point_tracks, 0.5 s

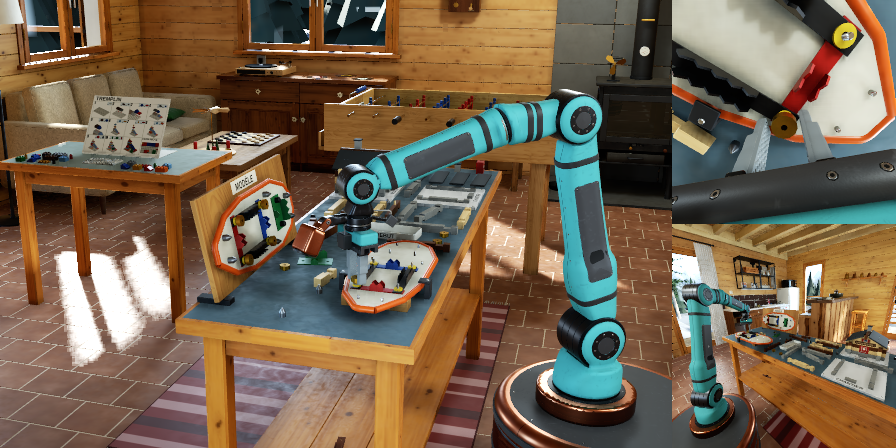R 50 124 1941, 0 96 29, 49 25 -84, 34. Base. Camera 735, 0 -96 -28
0: (356.4, 227.1, 1.906)
1: (350.2, 272.2, 1.963)
2: (361.9, 279.2, 1.918)
base: (0.000, 0.000, 0.000)

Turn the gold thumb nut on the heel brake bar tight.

0: (356.5, 227.3, 1.906)
1: (344.7, 276.6, 1.935)
2: (367.0, 275.0, 1.947)
